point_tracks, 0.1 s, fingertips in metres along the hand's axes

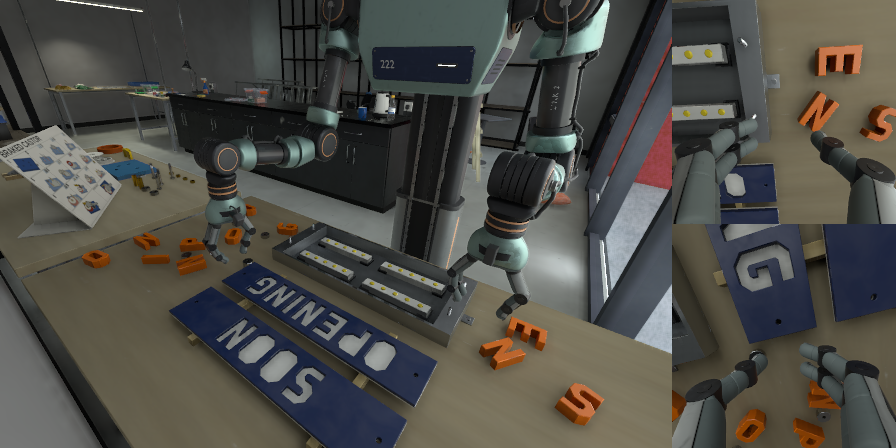R -251 67 734, -2 88 47, -75 29 -60, 34, tips 0 -27 145, 12 25 146, -12 25 146. L 264 140 553, -2 88 47, 74 33 -59, 58, tips 0 38 145, 12 -37 147, -12 -37 147. Base. Camera 479, 3 -89 -46
0: (224.5, 205.8, 0.678)
1: (242.2, 247.0, 0.750)
2: (220.9, 254.8, 0.718)
3 thumb: (0.000, -0.027, 0.145)
4 index: (0.012, 0.025, 0.146)
5 middle: (-0.012, 0.025, 0.146)
10: (497.4, 243.9, 0.497)
11: (502.0, 310.5, 0.530)
12: (458.6, 289.9, 0.576)
13 thumb: (0.000, 0.038, 0.145)
14 index: (0.012, -0.037, 0.147)
15 middle: (-0.012, -0.037, 0.147)
base: (0.000, 0.000, 0.000)

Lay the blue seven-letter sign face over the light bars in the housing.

0: (225.2, 206.1, 0.680)
1: (242.3, 247.4, 0.752)
2: (221.1, 255.0, 0.719)
3 thumb: (0.000, -0.026, 0.145)
10: (491.3, 252.2, 0.473)
11: (497.8, 315.8, 0.517)
12: (449.5, 304.4, 0.539)
